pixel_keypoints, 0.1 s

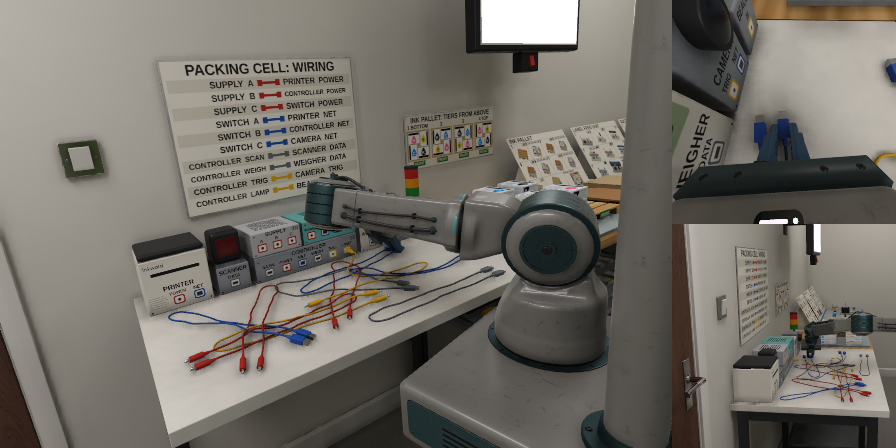R 189 74 1243, 53 62 58, 66 13 -74, 15. Base. Camera 415, -10 -96 -25

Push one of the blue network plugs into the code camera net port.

R541495499556530495561532504 B500500500
